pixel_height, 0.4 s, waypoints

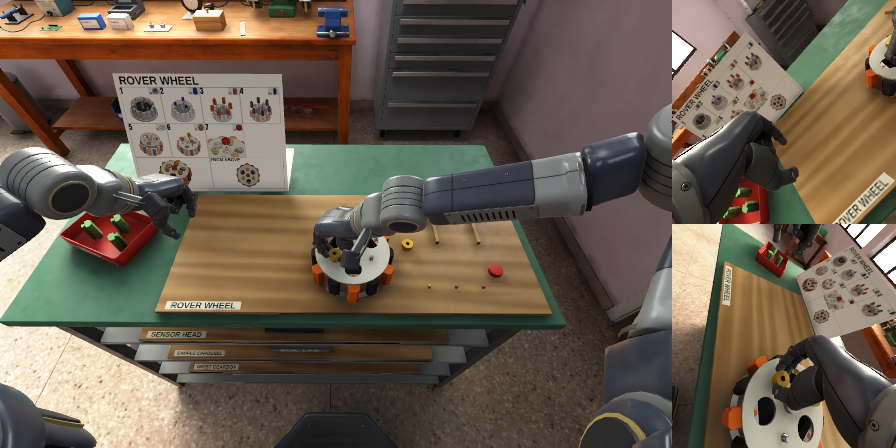R -3 541 343, 1 100 0, -84 1 55, 18, tips 15 30 124, 23 62 124, 7 63 125, -10 43 55, -22 42 51. L -294 466 367, 0 100 0, -26 0 -96, 23, tips 15 -20 125, 15 -73 126, 7 -44 74, -10 -40 66, -21 -39 60. Base. Head 0 52. Camera 639, 0 79 61, 100 0 0

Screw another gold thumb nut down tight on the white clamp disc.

R334253096500566500486t501522493i499492497m499489495r500499500l500500500 L182221174500500500499t500500500i500500500m500501500r500500500l501500500 B500500500 E505498
